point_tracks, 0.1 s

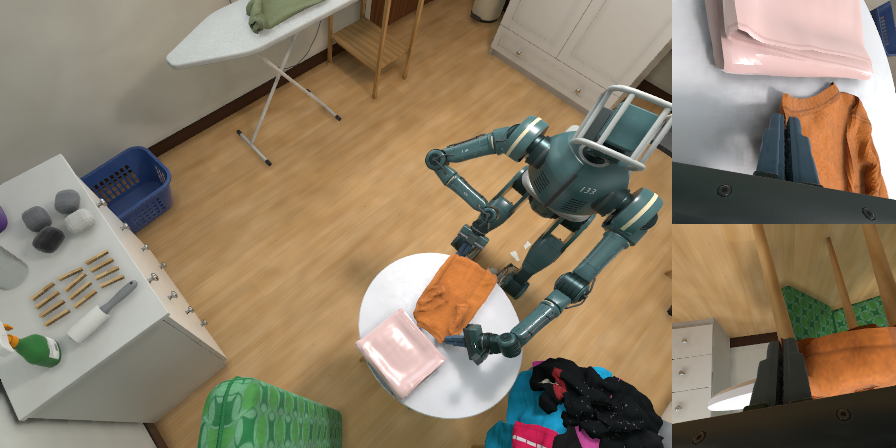R 505 129 1584, -45 80 40, 78 57 -28, 2. L 401 411 1375, -72 13 68, -23 -97 -6, 3. Base. Camera 2134, 2 -47 -88
0: (475.9, 231.2, 1.536)
1: (456.2, 252.9, 1.587)
2: (460.9, 256.1, 1.580)
10: (481.0, 341.8, 1.293)
11: (447.3, 335.9, 1.374)
12: (448.6, 342.0, 1.375)
base: (0.000, 0.000, 0.000)

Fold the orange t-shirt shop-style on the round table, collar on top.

0: (475.9, 231.3, 1.536)
1: (456.5, 253.1, 1.586)
2: (460.7, 256.0, 1.581)
10: (480.9, 341.7, 1.293)
11: (447.3, 336.3, 1.374)
12: (448.5, 341.7, 1.375)
